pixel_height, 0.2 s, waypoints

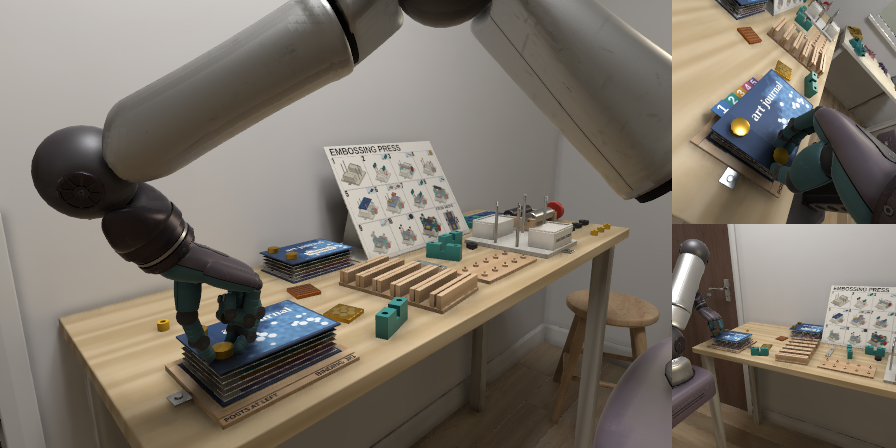R -137 233 447, 0 100 0, 69 -1 72, 18, tips 15 30 124, 24 63 125, 6 63 125, -10 43 56, -22 42 51. Base. Camera 298, -1 21 98, 100 3 0

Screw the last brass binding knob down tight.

R220344065500498501485t503508498i499495499m500497499r500500500l500500500 B500500500
